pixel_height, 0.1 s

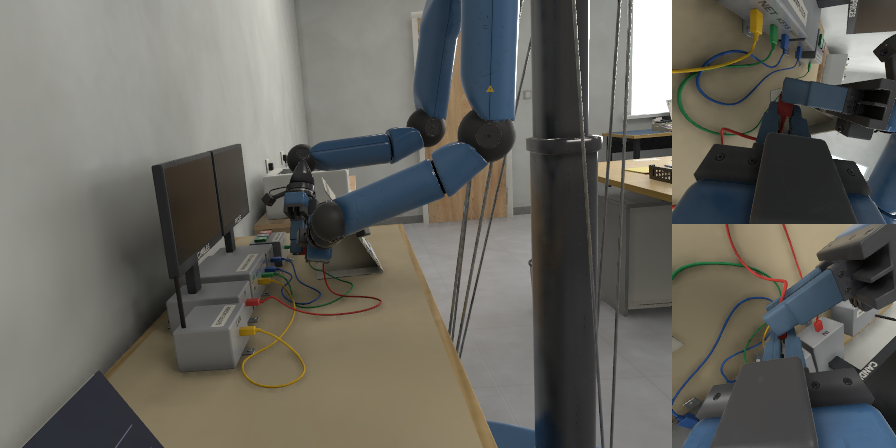R -114 292 1194, -11 86 -49, -18 -50 -85, 10. L -82 296 1184, -24 45 86, 11 -87 48, 19. Base. Camera 411, -2 20 98, 100 9 0

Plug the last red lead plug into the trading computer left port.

R297247120500500500516 L311249116500500500481 B500500500
